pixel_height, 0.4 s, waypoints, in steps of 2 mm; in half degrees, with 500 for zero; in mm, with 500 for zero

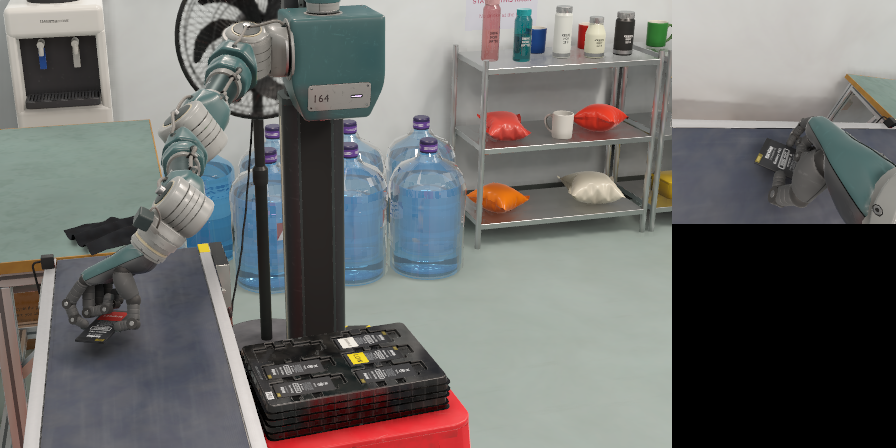R -353 661 1278, -8 91 -41, -98 0 20, 25, tips 17 19 107, 16 75 108, 6 45 66, -10 42 59, -22 41 54. Camera 1435, 0 36 93, 100 1 0

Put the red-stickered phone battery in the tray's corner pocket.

R102329389500500500485t500513496i502486495m500500498r500501498l500501498
